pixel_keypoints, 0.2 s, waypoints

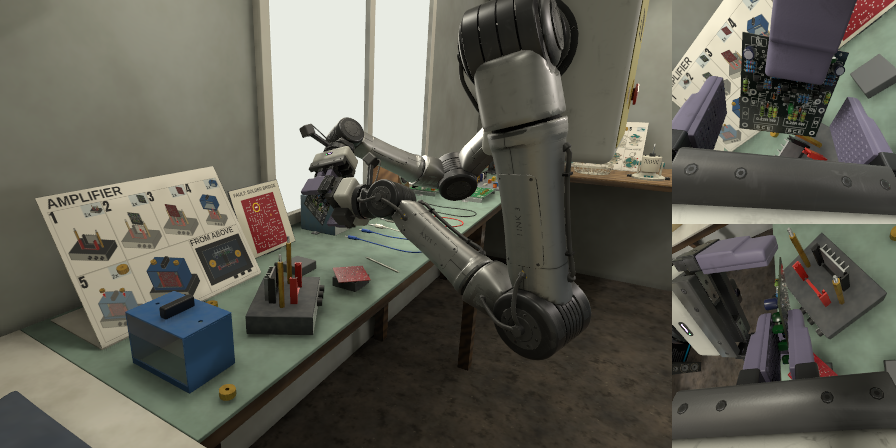R -25 -76 985, -27 77 -58, -83 13 55, 11. L -28 -45 954, -77 -1 64, 50 62 61, 94. Base. Camera 1209, 0 -96 -29

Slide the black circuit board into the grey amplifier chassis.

R502392500492446503484449497 L541466475507493478480442475 B500500500
